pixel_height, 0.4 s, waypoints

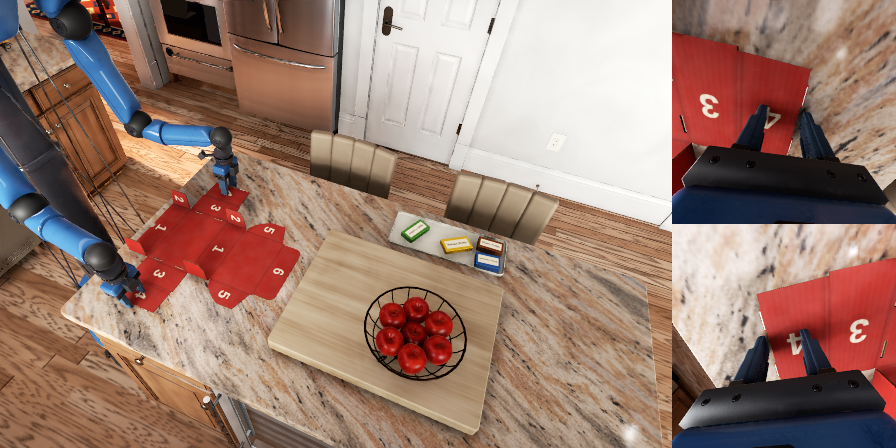R -577 1108 672, 3 100 7, 38 -8 92, 45. L -374 1108 1166, -2 100 -8, 38 8 92, 47. Base. Camera 1123, 3 75 67, 100 -4 0

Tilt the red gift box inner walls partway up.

R134293017501500500499 L227187016499500501499 B500500500
